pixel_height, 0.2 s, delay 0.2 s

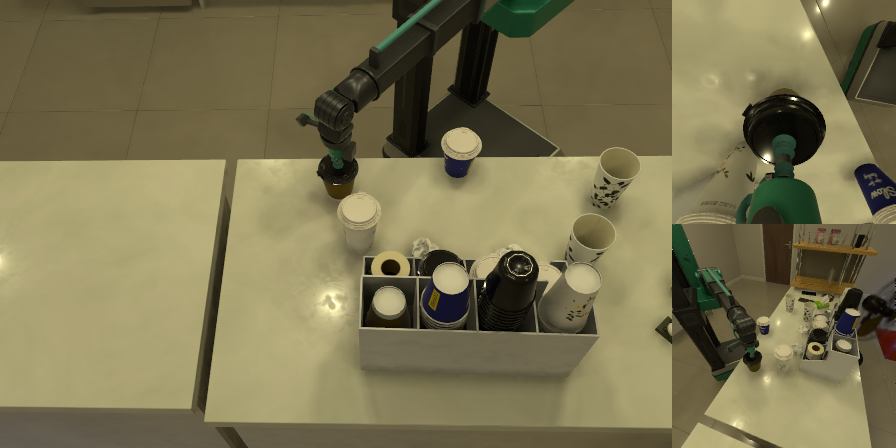R -54 1229 904, 0 100 0, 38 0 92, 40. Camera 1337, -4 85 52, 100 5 0

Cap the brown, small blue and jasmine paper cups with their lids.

R337154146488500510500
